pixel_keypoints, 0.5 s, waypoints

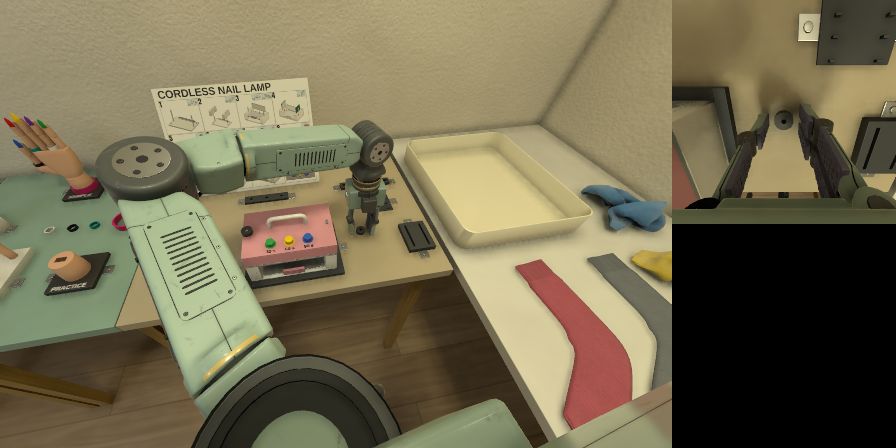R 66 7 688, 0 66 75, 98 -13 12, 38. Base. Camera 545, 0 -66 -75

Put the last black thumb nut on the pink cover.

R528454504520505507527503500 B501500500
